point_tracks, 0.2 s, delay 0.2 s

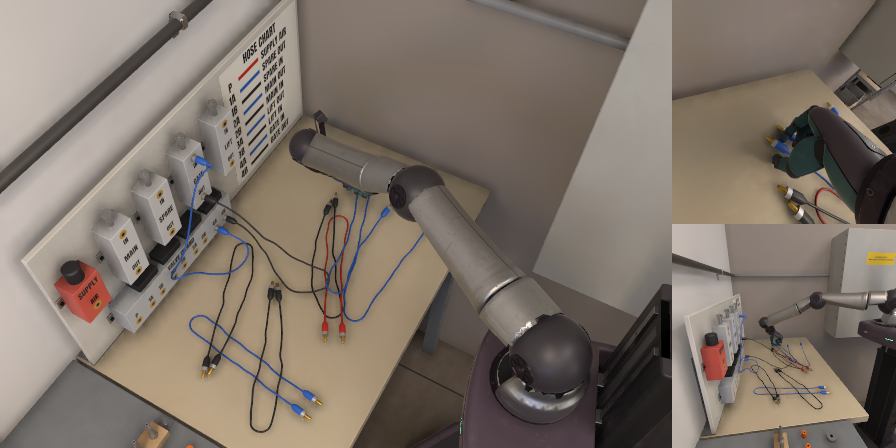R 51 -92 1641, 0 42 91, 100 -1 1, 11, tips 15 28 125, 15 65 125, 6 43 74, -10 40 66, -22 39 59. Base. Camera 1280, 0 -59 -80
0: (357.9, 159.9, 1.532)
1: (349.9, 185.0, 1.641)
2: (362.7, 184.8, 1.641)
3: (0.015, 0.028, 0.125)
4: (0.015, 0.065, 0.125)
5: (0.006, 0.043, 0.074)
6: (-0.010, 0.040, 0.066)
7: (-0.022, 0.039, 0.059)
base: (0.000, 0.000, 0.000)

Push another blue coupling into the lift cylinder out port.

0: (359.9, 160.4, 1.532)
1: (354.2, 185.0, 1.642)
2: (362.5, 185.0, 1.642)
3: (0.015, 0.036, 0.125)
4: (0.015, 0.058, 0.125)
7: (-0.021, 0.039, 0.059)
